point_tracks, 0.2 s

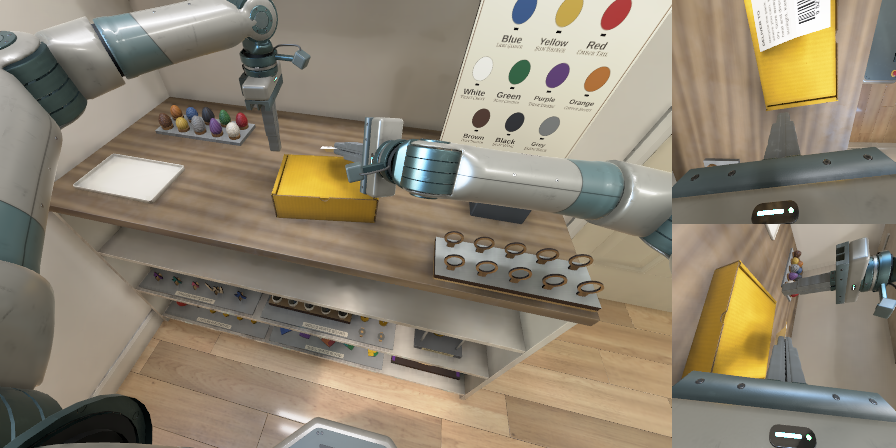R 12 -159 625, -46 -32 83, 4 -94 -34, 0. L -144 -187 700, 0 66 75, -8 75 -66, 0. Base. Head 13 48. Camera 528, 0 -66 -75
0: (372.5, 155.1, 0.526)
1: (340.2, 152.7, 0.629)
2: (340.7, 142.8, 0.622)
10: (265.2, 93.8, 0.611)
11: (273.4, 146.4, 0.694)
12: (275.1, 141.6, 0.707)
base: (0.000, 0.000, 0.000)
head: (0.227, 0.839)

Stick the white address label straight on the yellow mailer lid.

0: (356.7, 160.3, 0.539)
1: (327.0, 157.3, 0.642)
2: (327.3, 146.3, 0.633)
10: (265.1, 93.8, 0.611)
11: (273.3, 146.4, 0.694)
12: (275.1, 141.6, 0.707)
